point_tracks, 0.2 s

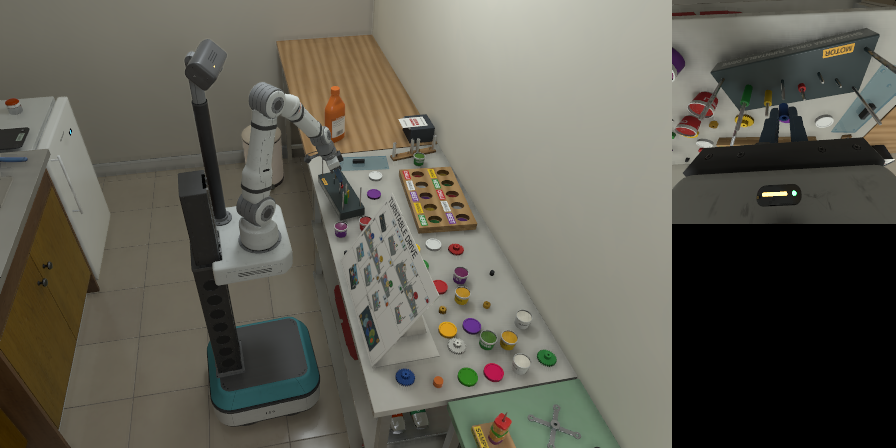R 15 -200 2191, 34 63 70, -24 -66 71, 14. Base. Camera 1462, 1 -74 -67
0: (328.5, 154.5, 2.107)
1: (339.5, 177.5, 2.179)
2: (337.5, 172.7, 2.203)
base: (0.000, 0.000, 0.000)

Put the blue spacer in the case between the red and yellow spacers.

0: (328.3, 157.0, 2.116)
1: (339.1, 179.6, 2.189)
2: (337.4, 175.3, 2.210)
